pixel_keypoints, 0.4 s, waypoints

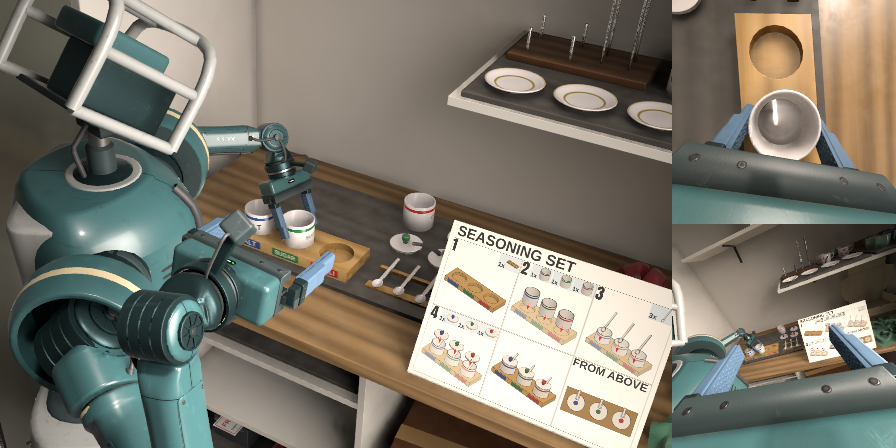R -65 21 913, 44 -34 83, 87 37 -31, 110. L -83 6 1846, 28 93 23, -71 36 -61, 74. Base. Camera 1089, 4 -84 -55

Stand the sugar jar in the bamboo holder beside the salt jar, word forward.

R380592500 L446430501448515503475495500 B500500500
